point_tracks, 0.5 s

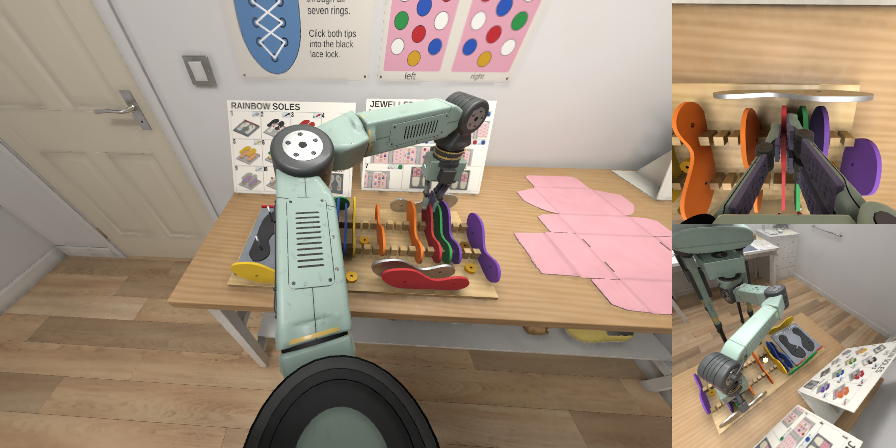R 265 -58 642, 0 71 71, 100 4 -4, 5. Base. Head 3 45. Camera 496, 0 -71 -71
0: (441.5, 165.5, 0.557)
1: (423.0, 202.5, 0.642)
2: (431.9, 202.8, 0.642)
base: (0.000, 0.000, 0.000)
head: (0.051, 0.785)

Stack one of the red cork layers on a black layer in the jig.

0: (449.3, 144.9, 0.519)
1: (429.4, 187.1, 0.604)
2: (437.0, 187.4, 0.604)
